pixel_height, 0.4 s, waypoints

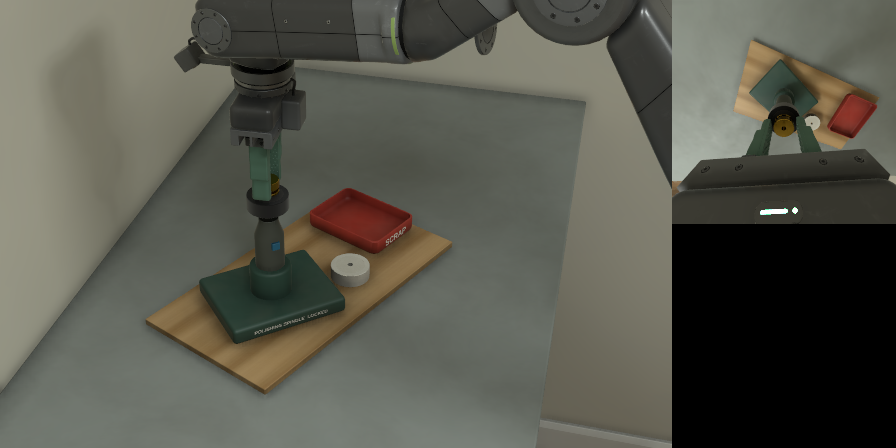R -79 640 1044, 0 100 0, 21 0 98, 35. Camera 828, 0 56 83, 100 0 0

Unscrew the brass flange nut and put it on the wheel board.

R266179189500500500465
